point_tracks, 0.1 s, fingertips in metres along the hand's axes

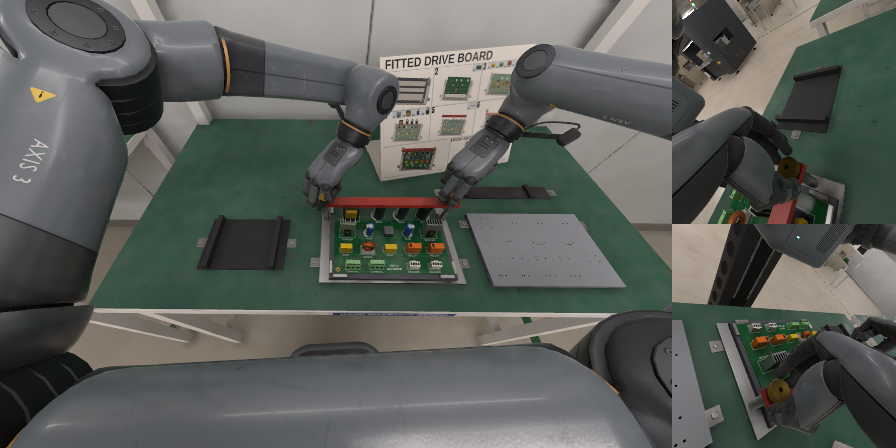R 276 -65 511, 0 55 84, -82 48 -32, 31, tips 16 23 124, 26 72 125, 6 69 124, -13 41 60. L -24 -65 512, 0 54 84, 70 -60 39, 29, tips 17 -24 123, 26 -71 125, 6 -68 124, -13 -41 58. Base. Head -3 56. Camera 475, 0 -56 -83
0: (485.9, 151.6, 0.411)
1: (463.1, 189.6, 0.519)
2: (448.8, 199.4, 0.503)
3 thumb: (0.016, 0.023, 0.124)
4 index: (0.026, 0.072, 0.125)
5 middle: (0.006, 0.069, 0.124)
6 ring: (-0.013, 0.041, 0.060)
10: (322.4, 152.0, 0.411)
11: (332.3, 188.7, 0.521)
12: (316.8, 200.5, 0.502)
13 thumb: (0.017, -0.024, 0.123)
14 index: (0.026, -0.071, 0.125)
15 middle: (0.006, -0.068, 0.124)
16 ring: (-0.013, -0.041, 0.058)
base: (0.000, 0.000, 0.000)
head: (-0.048, 0.981)

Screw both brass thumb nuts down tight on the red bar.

0: (485.1, 152.2, 0.411)
1: (457.7, 187.9, 0.523)
2: (453.4, 202.5, 0.499)
3 thumb: (0.017, 0.025, 0.124)
4 index: (0.026, 0.069, 0.125)
5 middle: (0.006, 0.068, 0.124)
6 ring: (-0.013, 0.040, 0.065)
10: (321.8, 151.8, 0.411)
11: (328.2, 186.9, 0.524)
12: (320.2, 202.3, 0.499)
13 thumb: (0.017, -0.025, 0.123)
14 index: (0.026, -0.070, 0.125)
16 ring: (-0.013, -0.040, 0.065)
